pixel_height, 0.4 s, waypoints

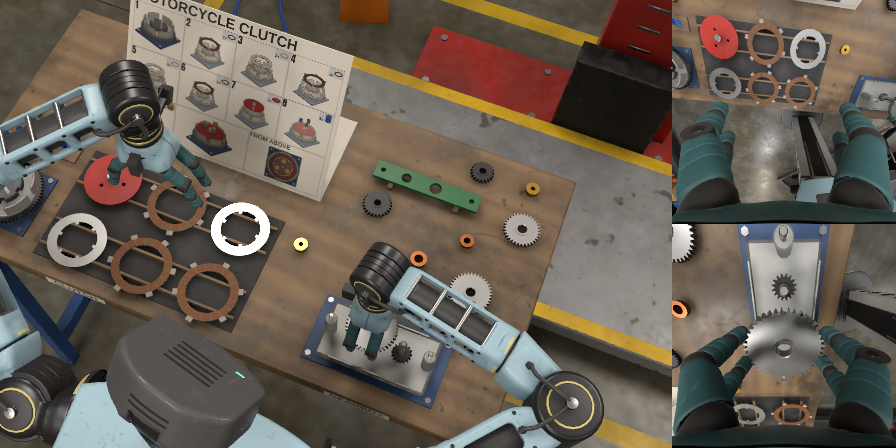R 75 1357 487, 0 100 1, -38 1 -92, 73, tips 19 -44 131, 19 45 131, -19 44 131, -19 -44 131. L -252 1158 646, 0 100 0, 96 0 -28, 112, tips 19 66 131, 19 -66 131, -19 -66 131, -19 66 131. Base. Camera 1466, 1 90 44, 100 -1 0

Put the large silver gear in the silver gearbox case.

R369328089499504500485t499522498i501462493m500465494r500536493 L158178307 B500500500
